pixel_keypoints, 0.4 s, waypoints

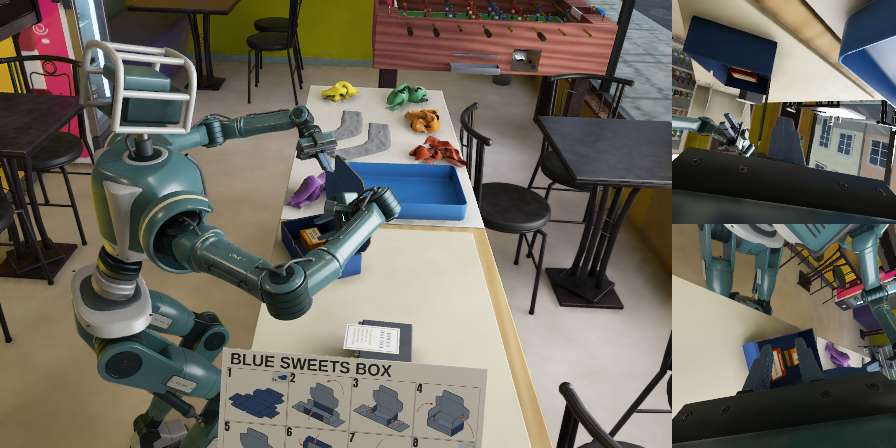R -34 12 1410, -64 25 72, -21 -97 15, 30. L -18 -150 1722, 40 82 -41, 88 -23 40, 0. Base. Camera 964, 3 -84 -54

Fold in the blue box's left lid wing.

R532474483507503497493481481 L479377498500421497494423496 B500500500
